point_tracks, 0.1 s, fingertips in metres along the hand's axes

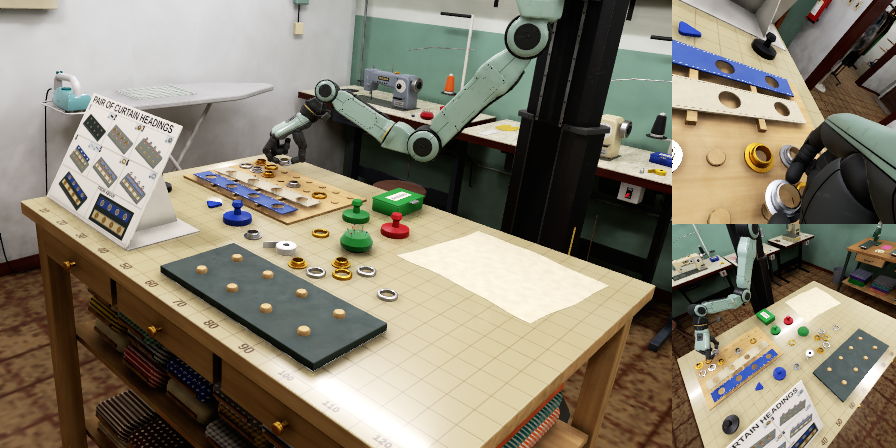R -162 -190 1927, -8 92 38, -99 -3 -14, 21, tips 22 28 129, 23 84 131, 8 52 83, -13 48 74. Base. Camera 595, 7 -92 -37
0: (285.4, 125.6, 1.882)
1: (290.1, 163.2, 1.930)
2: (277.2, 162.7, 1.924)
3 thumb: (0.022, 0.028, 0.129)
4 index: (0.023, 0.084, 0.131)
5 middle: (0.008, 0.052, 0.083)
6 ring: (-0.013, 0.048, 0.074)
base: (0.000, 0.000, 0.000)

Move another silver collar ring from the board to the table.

0: (285.2, 114.8, 1.842)
1: (287.7, 153.3, 1.889)
2: (279.4, 153.0, 1.886)
3 thumb: (0.022, 0.031, 0.127)
4 index: (0.023, 0.079, 0.129)
5 middle: (0.008, 0.052, 0.079)
6 ring: (-0.013, 0.049, 0.071)
